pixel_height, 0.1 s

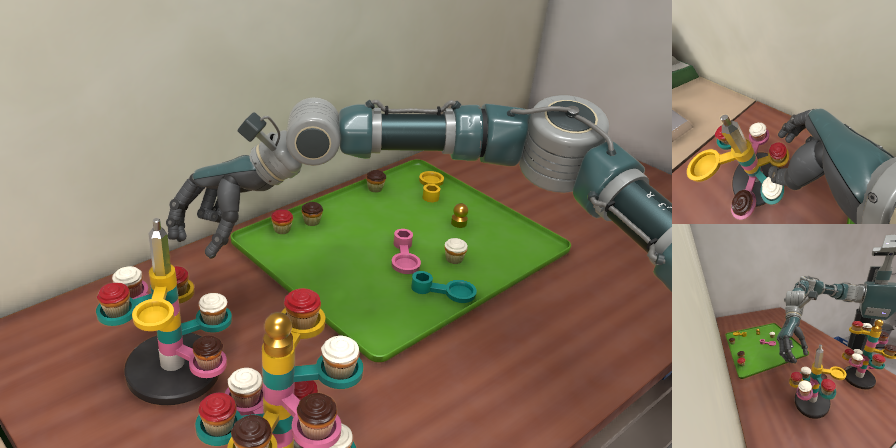R -170 590 835, -34 82 -47, -80 0 60, 48, tips 15 15 124, 24 78 126, 7 78 126, -10 40 65, -21 39 59. Base. Camera 778, 2 56 83, 100 -4 0

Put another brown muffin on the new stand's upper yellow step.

R217225176502509499499t500501500i500500500m500500500r500500500l500500499 B500500500
